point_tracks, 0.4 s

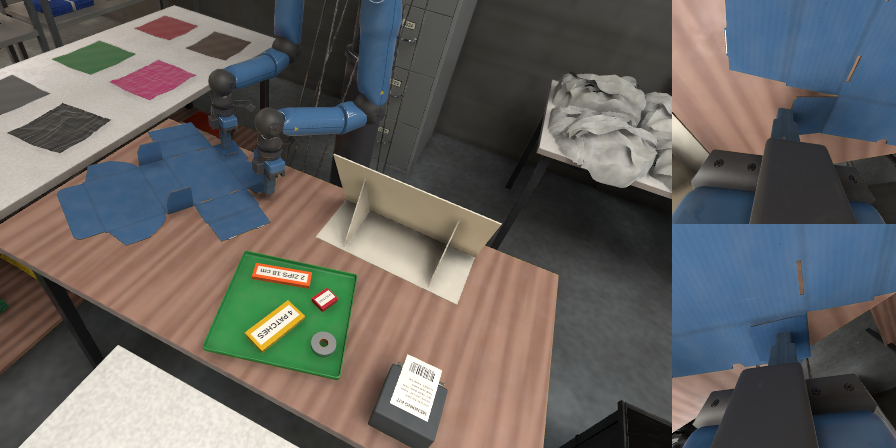R -369 -266 1396, -13 70 70, -58 -63 52, 0. L -197 -103 1230, -11 71 69, -58 -61 53, 0. Base. Camera 863, 12 -70 -70
0: (222.7, 112.1, 1.312)
1: (226.3, 145.3, 1.391)
2: (223.6, 142.2, 1.402)
10: (268.3, 154.6, 1.147)
11: (266.5, 186.2, 1.236)
12: (269.8, 190.1, 1.225)
base: (0.000, 0.000, 0.000)

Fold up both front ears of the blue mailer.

0: (222.7, 114.0, 1.317)
1: (226.4, 147.2, 1.396)
2: (223.8, 144.0, 1.406)
10: (260.1, 138.7, 1.150)
11: (258.6, 170.9, 1.240)
12: (261.9, 174.7, 1.230)
